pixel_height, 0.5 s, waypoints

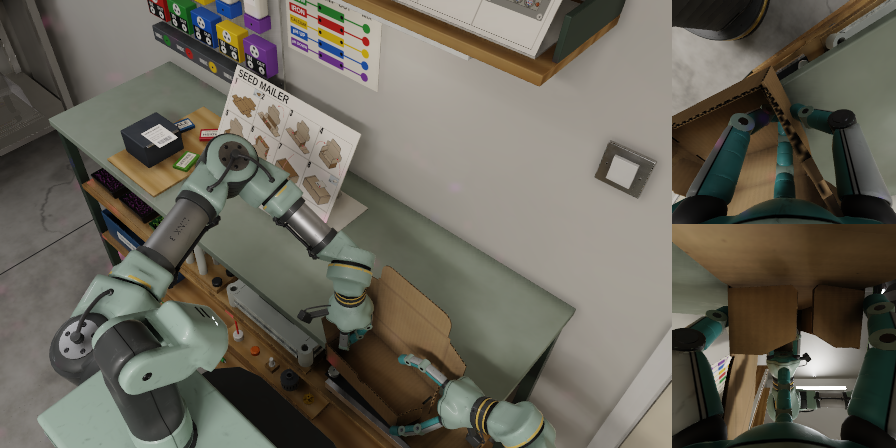R 151 1047 582, -66 44 61, -74 -45 -49, 128, tips 0 -64 147, 80 47 141, -51 29 147. L 30 1074 697, 0 100 0, -71 0 70, 2, tips 0 16 145, 6 -1 145, -5 -1 145. Base. Camera 1106, 0 72 69, 100 0 0

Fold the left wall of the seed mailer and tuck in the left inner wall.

R413382059500500499497t500502500i497497502m499500500 L348341023500500500506t500486493i480509486m521510485 B500500500
